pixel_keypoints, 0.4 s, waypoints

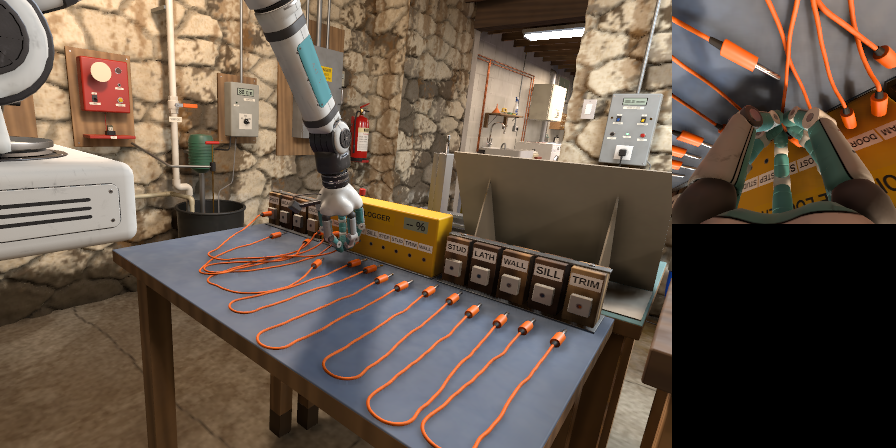R 19 46 939, 13 89 43, 63 -41 66, 7, tips 0 -13 146, 10 -5 145, 8 6 144, -9 5 145, -7 -5 143. Base. Camera 1074, 6 -97 -24

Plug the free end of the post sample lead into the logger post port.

R507455516510527519516521514t500511494i488506492m491492493r510493493l508506494 B500500500
